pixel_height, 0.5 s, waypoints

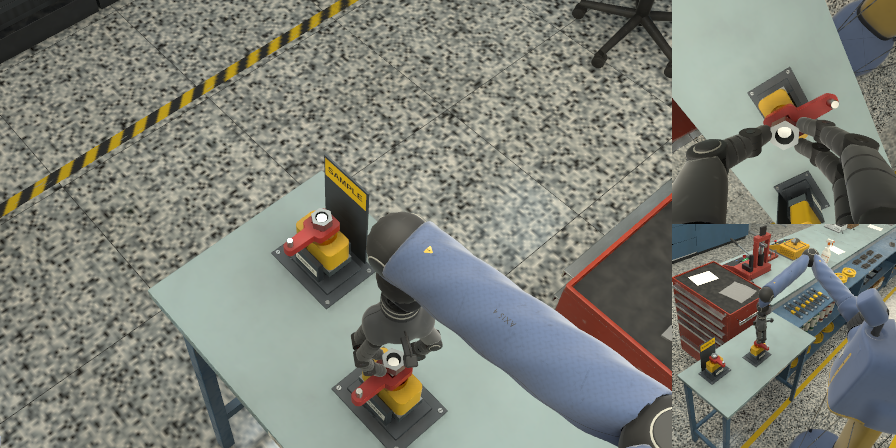R 90 1321 630, 0 100 0, -99 0 -13, 29, tips 0 -26 176, 15 26 177, -15 25 178. Camera 1496, 0 83 56, 100 0 0

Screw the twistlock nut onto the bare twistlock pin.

R393358172500613500485t500513495i500491498m500490497
